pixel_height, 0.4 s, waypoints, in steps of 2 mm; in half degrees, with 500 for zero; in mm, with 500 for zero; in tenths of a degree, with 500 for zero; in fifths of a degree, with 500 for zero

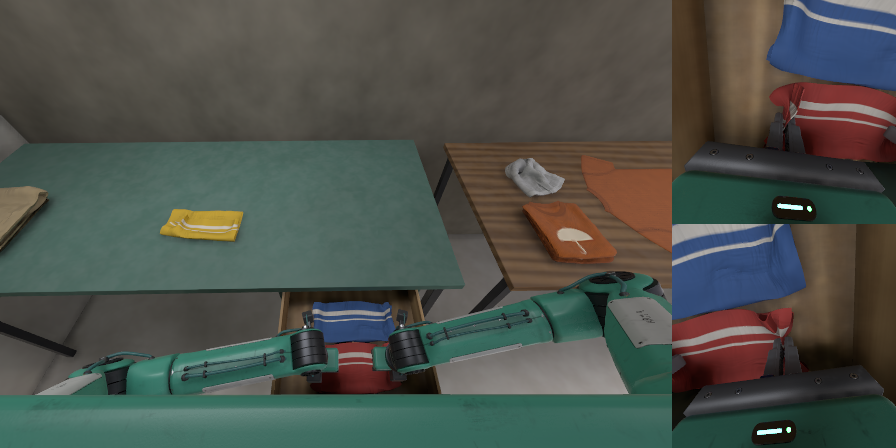R 139 797 174, -5 100 9, 100 5 1, 4. L -44 797 170, 6 100 8, 100 -6 0, 5. Base. Head 0 50. Camera 1506, 0 77 64, 100 0 0

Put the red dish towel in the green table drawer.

R394364355500500495540 L311366355500500505535 B500500500 E500500
